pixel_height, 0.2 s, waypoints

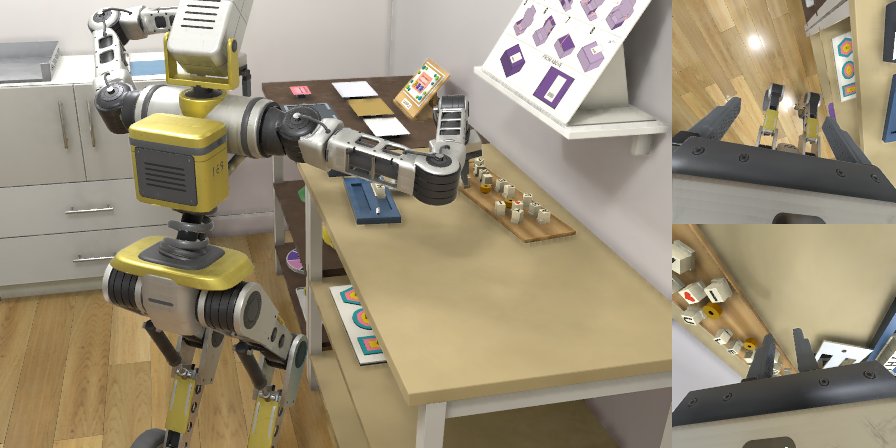R 295 715 1702, 15 94 32, -96 21 -16, 26. L -272 582 1880, 0 100 0, 93 0 -36, 110. Base. Camera 792, 0 44 90, 100 -1 0

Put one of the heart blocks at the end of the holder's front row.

R479181077513497489500 L224100210 B500500500
